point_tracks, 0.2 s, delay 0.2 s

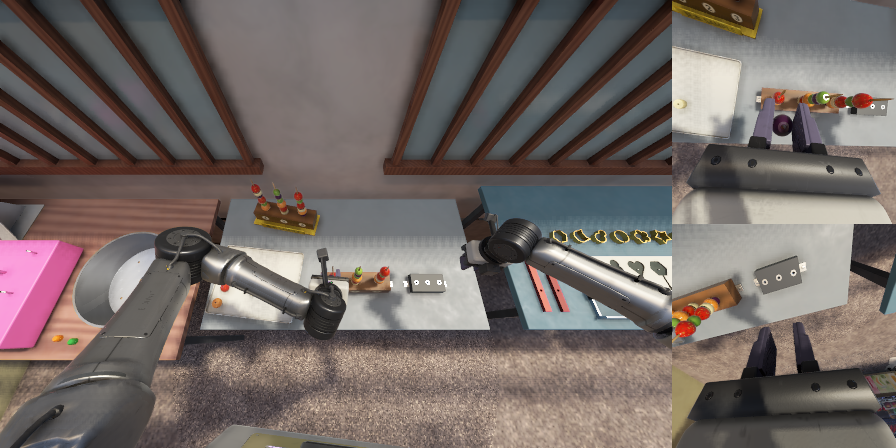R 380 110 637, 0 43 90, 99 9 -4, 24. L -14 147 633, 6 -22 97, 100 7 -4, 25. Base. Head 6 64. Camera 940, 0 -43 -90
0: (496.8, 247.8, 0.529)
1: (461.4, 261.2, 0.638)
2: (477.3, 262.8, 0.637)
10: (326.2, 298.8, 0.516)
11: (338.1, 276.1, 0.632)
12: (322.3, 274.7, 0.634)
base: (0.000, 0.000, 0.000)
head: (0.101, 1.122)

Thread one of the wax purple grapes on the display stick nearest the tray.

0: (496.9, 247.9, 0.529)
1: (461.4, 261.2, 0.639)
2: (477.4, 262.7, 0.637)
10: (327.2, 289.0, 0.527)
11: (337.9, 268.3, 0.643)
12: (324.1, 267.2, 0.645)
head: (0.102, 1.122)
